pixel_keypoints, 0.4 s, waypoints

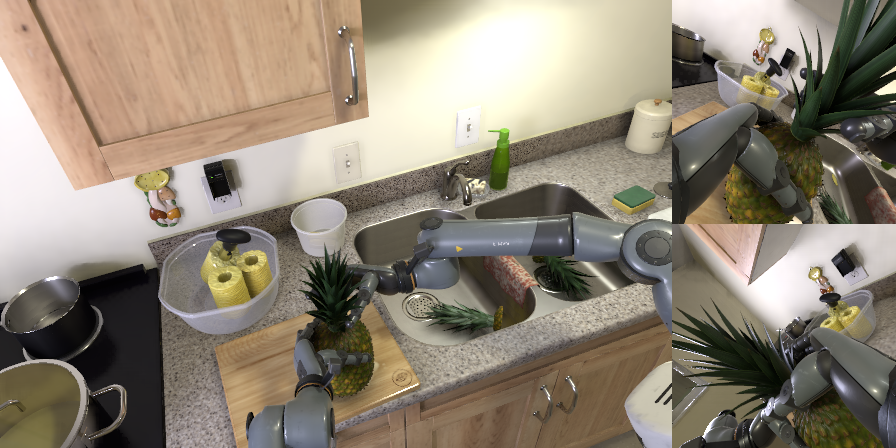R -7 152 893, -65 63 -44, -74 -37 56, 69, tips 16 -3 125, 28 92 127, 6 72 125, -16 80 121. L 3 227 955, 62 -17 77, 77 35 -54, 96, tips 17 24 117, 28 -100 125, 6 -105 125, -18 -107 121. Camera 1844, -11 -77 -63

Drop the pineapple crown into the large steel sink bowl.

R521549516512630511477613488t503517502i500497500m500493498r500500500 L459707503523691504480652500t497473508i500529502m499523500r498510502
